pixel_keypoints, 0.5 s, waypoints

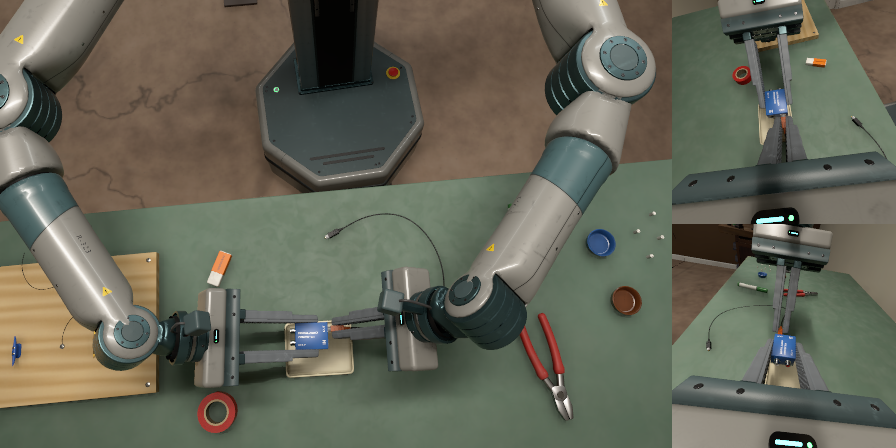R -43 172 723, 85 11 51, 4 96 -27, 39. L 10 159 723, -61 25 76, -4 -96 28, 8. Camera 1692, -1 -25 -97

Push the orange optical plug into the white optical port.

R401665501475639498476688502 L554641502499642499499662502
